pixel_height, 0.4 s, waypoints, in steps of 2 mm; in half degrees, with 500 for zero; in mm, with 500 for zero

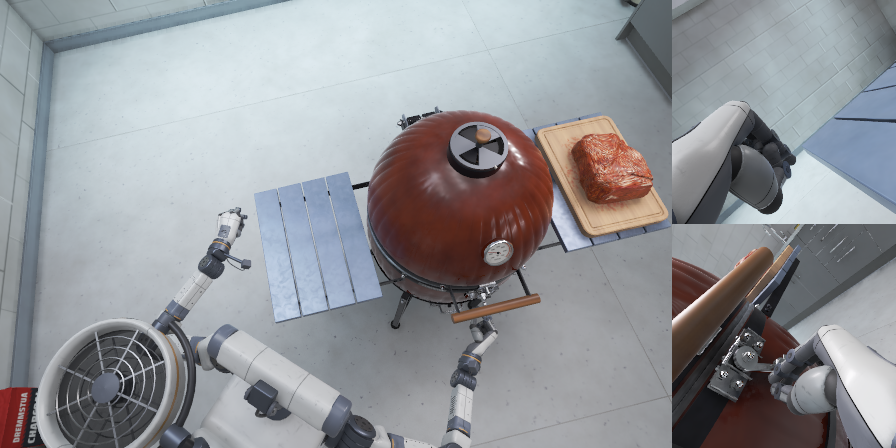R 356 1335 266, -18 7 98, 98 0 18, 0, tips 15 41 124, 24 50 125, 7 50 125, -10 41 60, -21 40 55. L -399 1232 573, 15 75 64, -17 66 -73, 0, tips 21 -44 80, 18 -46 124, 6 -44 74, -10 -40 66, -22 -38 60. Camera 2108, -7 91 40, 100 7 0

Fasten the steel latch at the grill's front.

R475306387500500500500t500503500i499498499m500499499r500500500l500500500 L243216438t500500500i500499501m500500500r500500500l500500501
